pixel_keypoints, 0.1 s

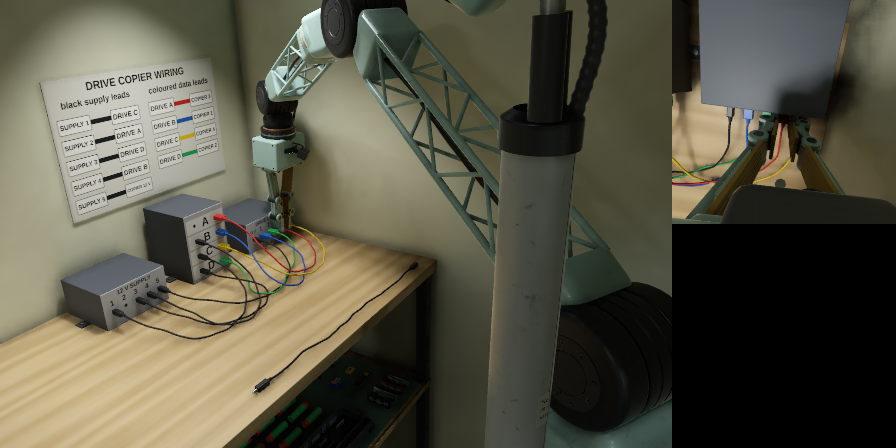R -147 -8 1538, 0 91 41, 57 -33 75, 16. Base. Camera 613, -5 -93 -37

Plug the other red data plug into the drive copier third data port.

R444432500443496504448493496 B500500500
